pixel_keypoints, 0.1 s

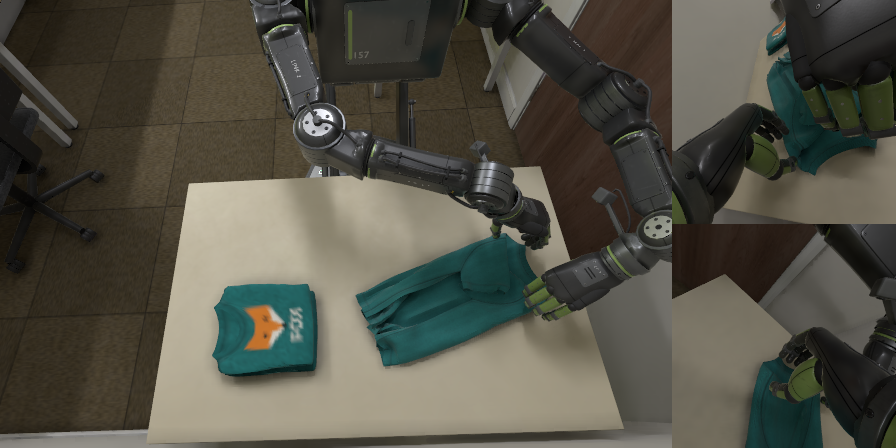R 361 17 779, 6 51 86, 100 -9 -2, 40, tips 15 19 125, 21 74 125, 4 74 126, -13 75 122, -28 76 109. L 398 131 728, -1 48 88, 94 -30 17, 37, tips 15 -21 124, 21 -73 125, 4 -73 125, -13 -74 122, -28 -76 110. Base. Camera 780, -4 -44 -90

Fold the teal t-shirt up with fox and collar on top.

R696463503657514503689510503t500500500i500500500m500499500r500500500l500499500 L739566503716594503692607503t500500500i500500500m500500500r500501500l500500500 B500500500
